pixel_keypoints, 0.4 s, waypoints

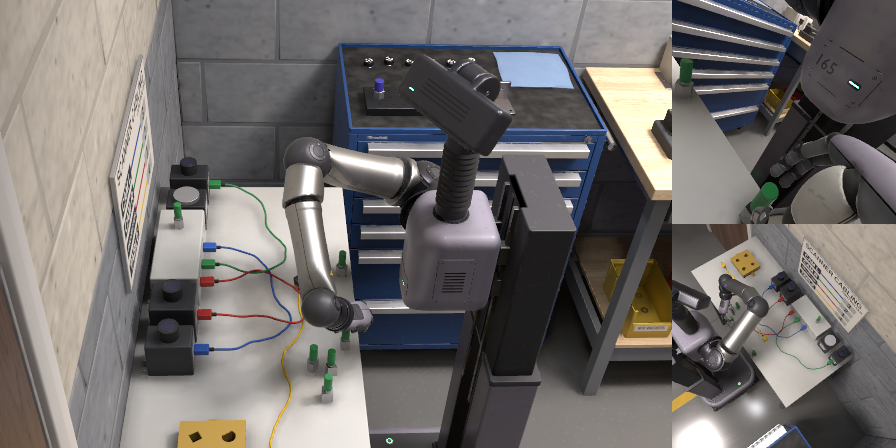R 22 205 1694, -19 50 84, 90 -24 35, 29, tips 12 18 105, 20 60 105, 5 60 106, -8 34 55. Base. Camera 1311, 5 -77 -64

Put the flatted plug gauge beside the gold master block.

R528594490498651480515629490t500500500i500500501m500500500r500500500
